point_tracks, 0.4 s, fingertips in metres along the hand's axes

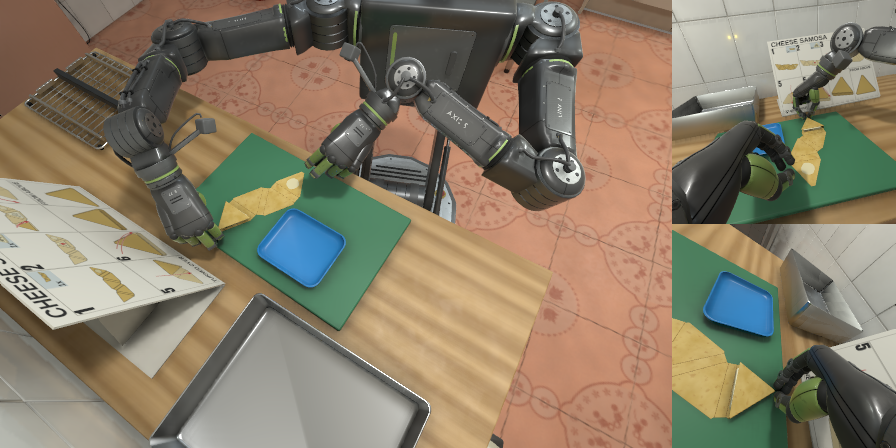R -239 17 679, 4 44 90, 50 77 -40, 1, tips 15 40 123, 23 55 124, 6 56 124, -10 41 61, -21 40 55. L -40 -117 686, -52 33 78, 44 -69 58, 2, tips 15 -38 123, 24 -55 124, 6 -55 124, -10 -41 61, -22 -40 55. Base. Camera 632, -4 -45 -89
0: (185.9, 201.1, 0.571)
1: (210.0, 227.5, 0.683)
2: (213.9, 235.9, 0.675)
3 thumb: (0.015, 0.040, 0.123)
4 index: (0.023, 0.055, 0.124)
5 middle: (0.006, 0.056, 0.124)
6 ring: (-0.010, 0.041, 0.061)
7 little: (-0.021, 0.040, 0.055)
10: (348.7, 130.2, 0.592)
11: (317.4, 160.0, 0.692)
12: (312.0, 166.7, 0.679)
13 thumb: (0.015, -0.038, 0.123)
14 index: (0.024, -0.055, 0.124)
15 middle: (0.006, -0.055, 0.124)
16 ring: (-0.010, -0.041, 0.061)
17 little: (-0.022, -0.040, 0.055)
base: (0.000, 0.000, 0.000)

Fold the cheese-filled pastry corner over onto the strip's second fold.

0: (188.1, 202.7, 0.578)
1: (211.5, 228.6, 0.690)
2: (215.5, 237.2, 0.681)
3 thumb: (0.015, 0.039, 0.123)
5 middle: (0.006, 0.057, 0.124)
10: (330.0, 134.3, 0.632)
11: (299.6, 160.6, 0.729)
12: (294.1, 166.6, 0.715)
14 index: (0.023, -0.055, 0.125)
16 ring: (-0.011, -0.041, 0.061)
17 little: (-0.021, -0.040, 0.056)
base: (0.000, 0.000, 0.001)
